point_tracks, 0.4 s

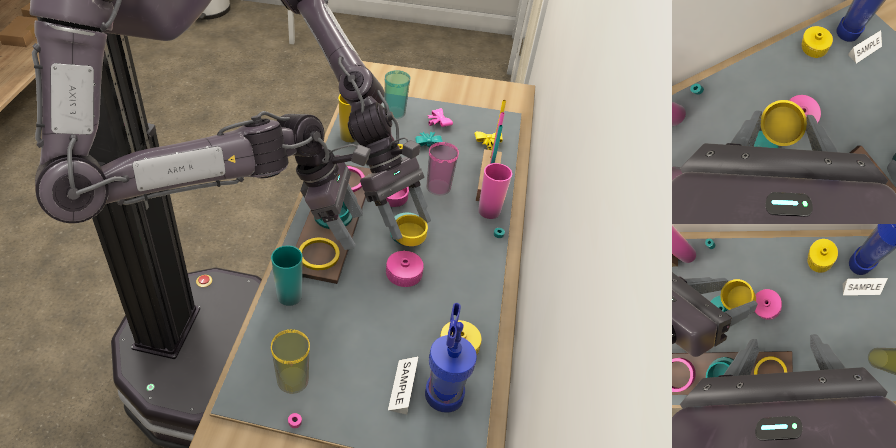R 28 4 1224, 43 72 55, -19 67 -72, 75. L 143 1 1312, 38 90 19, -80 43 -42, 63. Base. Camera 1823, 1 -71 -71
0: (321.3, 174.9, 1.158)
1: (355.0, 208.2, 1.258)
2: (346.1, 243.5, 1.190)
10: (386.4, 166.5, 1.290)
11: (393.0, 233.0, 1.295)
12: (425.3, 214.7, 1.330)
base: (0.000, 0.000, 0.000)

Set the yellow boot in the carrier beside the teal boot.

0: (330.1, 207.8, 1.095)
1: (372.9, 243.8, 1.182)
2: (353.9, 281.8, 1.118)
10: (336.8, 165.8, 1.286)
11: (341.4, 232.0, 1.292)
12: (373.4, 218.0, 1.319)
